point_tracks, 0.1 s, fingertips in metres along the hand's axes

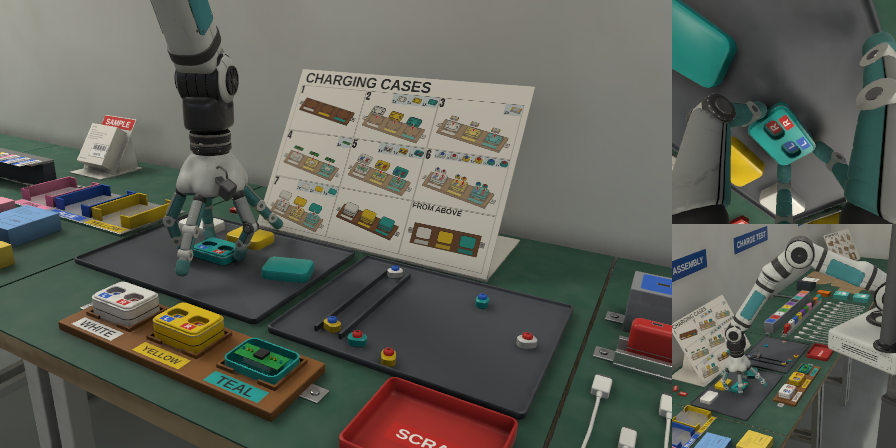R -185 34 900, -2 94 34, -86 -19 48, 72, tips 0 -44 146, 108 -35 133, 26 36 146, -26 36 146, -109 -36 132. Base. Camera 370, 2 -94 -35
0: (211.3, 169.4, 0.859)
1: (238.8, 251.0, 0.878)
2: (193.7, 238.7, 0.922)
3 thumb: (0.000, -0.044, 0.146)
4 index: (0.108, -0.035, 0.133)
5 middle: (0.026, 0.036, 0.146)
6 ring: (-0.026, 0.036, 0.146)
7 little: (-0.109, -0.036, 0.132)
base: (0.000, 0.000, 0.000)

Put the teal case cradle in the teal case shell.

0: (211.3, 169.4, 0.859)
1: (235.1, 249.9, 0.881)
2: (197.2, 239.6, 0.918)
3 thumb: (0.000, -0.040, 0.146)
4 index: (0.104, -0.034, 0.137)
5 middle: (0.024, 0.033, 0.146)
6 ring: (-0.023, 0.033, 0.145)
7 little: (-0.108, -0.035, 0.134)
